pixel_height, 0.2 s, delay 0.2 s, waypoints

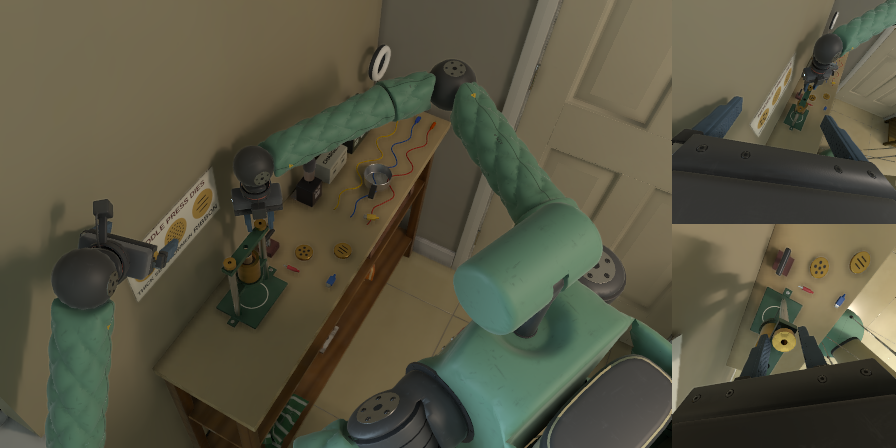R -141 1223 922, 1 100 0, 98 -1 19, 40. L -312 906 651, 10 60 79, 97 11 -21, 110. Camera 1467, 3 80 60, 100 -3 0

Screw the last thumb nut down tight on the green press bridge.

R261219245500495500500 L140236561500500500500
